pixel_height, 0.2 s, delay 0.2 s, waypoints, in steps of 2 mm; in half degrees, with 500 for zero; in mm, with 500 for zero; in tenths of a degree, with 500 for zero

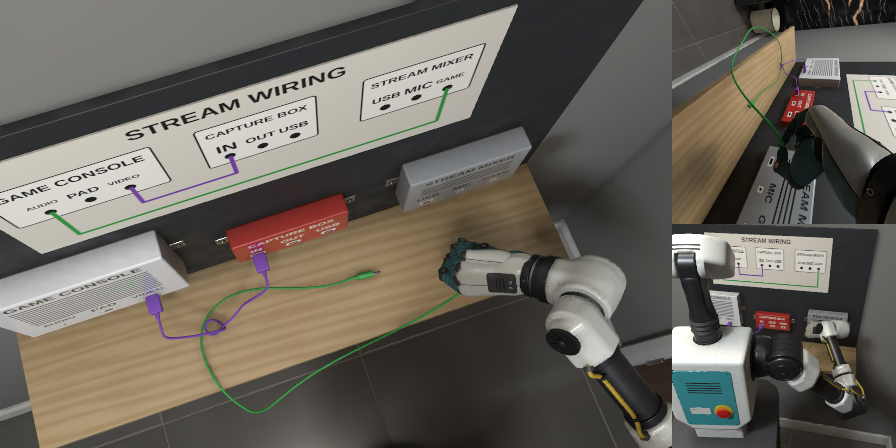R 192 1021 263, -25 68 69, -94 0 -34, 2, tips 18 34 106, 20 56 108, 7 46 62, -10 43 56, -22 42 50. Base. Camera 2037, 0 96 29, 100 0 0

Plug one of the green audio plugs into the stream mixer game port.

R461249508500501500499t501510494i501491494m500500500r500500500l500500500 B500500499
